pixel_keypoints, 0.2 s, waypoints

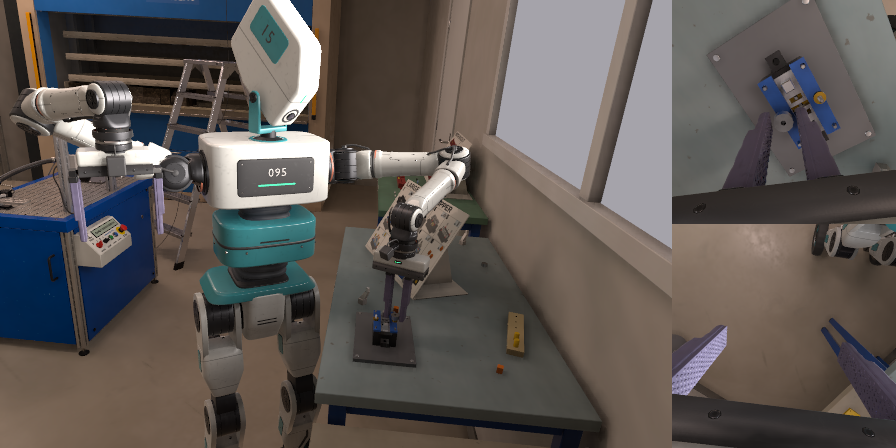R -429 13 946, -6 94 33, 90 -10 42, 128. L 149 227 1187, -6 94 34, -90 -20 40, 28. Base. Camera 678, 6 -94 -33

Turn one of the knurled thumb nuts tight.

R282422500 L563567500548631491567632508 B500500500
